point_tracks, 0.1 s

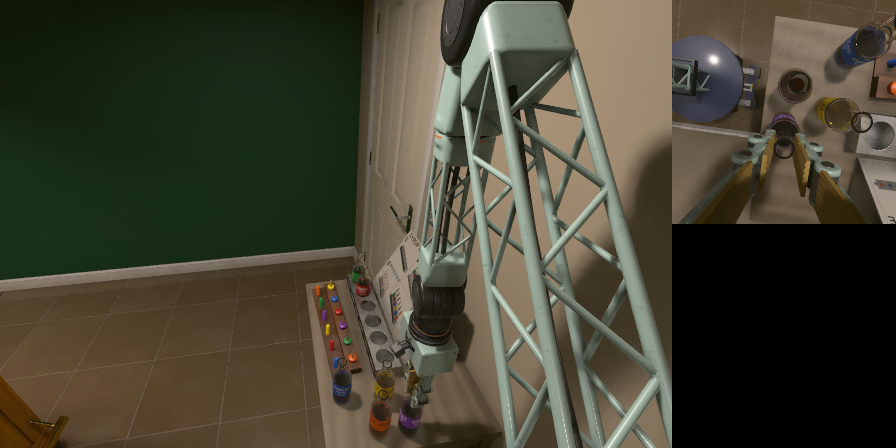R 203 432 816, 0 85 52, -16 -52 84, 27. Base. Camera 967, 0 -85 -52
0: (420.8, 362.6, 0.754)
1: (417.8, 400.8, 0.797)
2: (411.0, 383.3, 0.836)
base: (0.000, 0.000, 0.000)

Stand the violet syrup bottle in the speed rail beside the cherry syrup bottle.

0: (420.8, 362.7, 0.753)
1: (415.8, 395.8, 0.808)
2: (412.8, 388.0, 0.825)
